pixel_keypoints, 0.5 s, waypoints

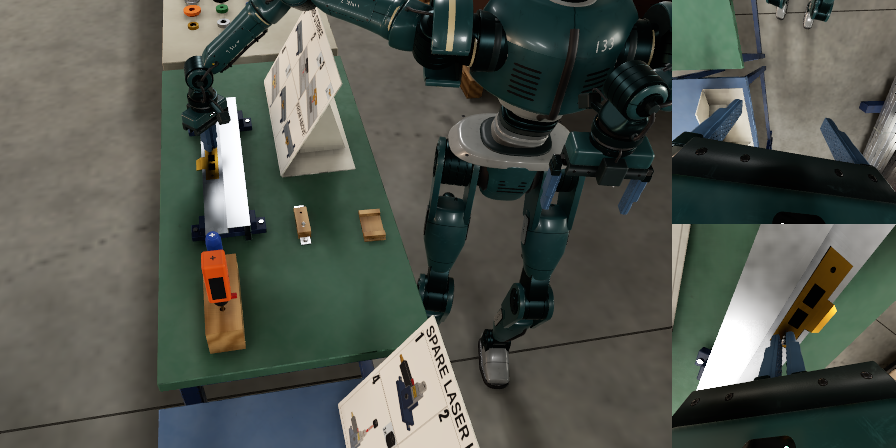R -314 -198 1539, -2 68 74, -57 60 -56, 8. L 388 -34 958, -2 68 74, 100 7 -4, 110. Base. Camera 1070, 2 -68 -74

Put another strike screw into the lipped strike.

R368323501379375503370388499 L773378500 B500500500
